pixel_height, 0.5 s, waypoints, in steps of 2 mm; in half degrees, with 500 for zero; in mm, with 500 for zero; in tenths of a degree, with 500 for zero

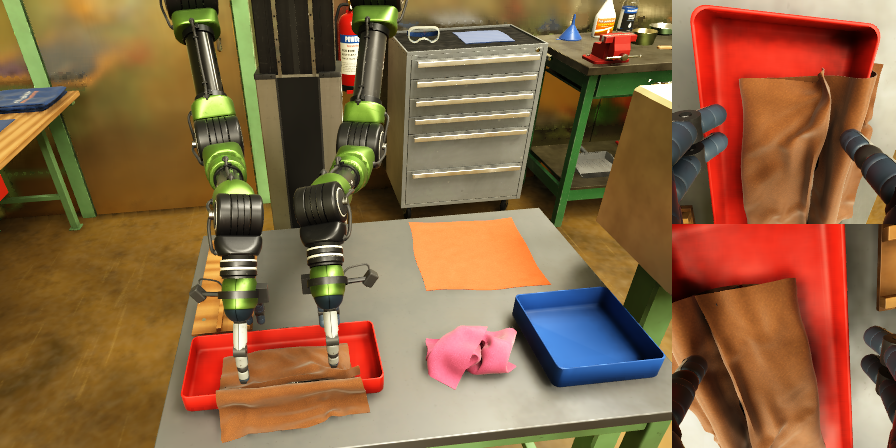R -178 649 625, -1 100 0, 0 0 100, 118, tips 0 -68 145, 12 67 147, -12 67 147. L -33 639 625, 1 100 -9, 8 -9 -99, 85, tips 0 52 146, 12 -51 147, -12 -51 147. Base. Camera 1560, -2 54 84, 100 4 0

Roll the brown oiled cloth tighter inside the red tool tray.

R249343456500500500499t500500500i500500500m500500500 L326334460510500502517t500509500i500491500m500491500 B500500500
